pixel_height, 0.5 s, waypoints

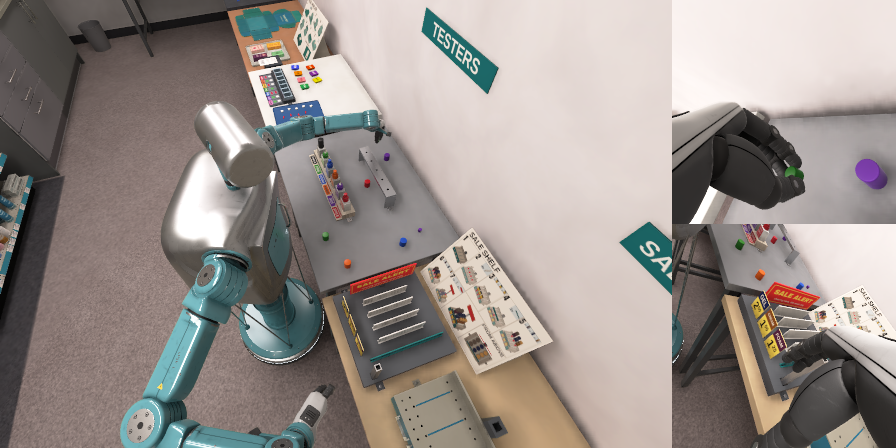R -73 927 54, 0 100 0, 54 0 84, 96, tips 15 -12 123, 24 105 124, 4 106 125. L 180 1008 1176, 1 100 6, -36 6 -93, 7, tips 15 -35 125, 24 -57 126, 7 -57 125. Base. Camera 1114, -2 83 56, 100 2 0

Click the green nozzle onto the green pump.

R313410188500500500500t500500500i499500500m500500500 L374134137499552500493t501492498i499505498m500504498 B500500500
